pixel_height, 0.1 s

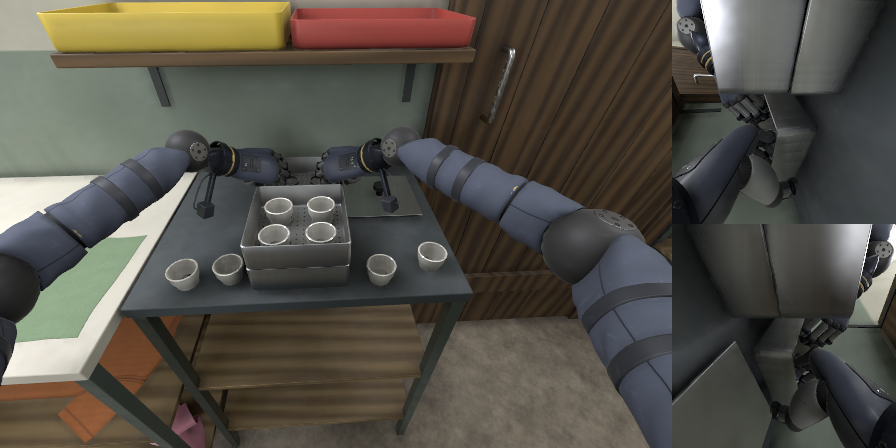R 5 387 624, -4 71 71, -100 0 -6, 28, tips 15 26 124, 21 68 125, 4 68 125, -12 69 121, -28 71 109. L -162 386 614, -4 71 70, -100 0 -6, 28, tips 15 -26 124, 21 -68 125, 4 -68 125, -12 -69 121, -28 -71 109. Base. Head 0 40. Camera 422, 0 64 77, 100 0 0

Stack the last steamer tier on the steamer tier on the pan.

R337181035500500500491t500504500i500495500m500495500r500495500l500495500 L268182036500500500493t500497500i500504500m500504500r500505500l500505500 B500500500 E501500
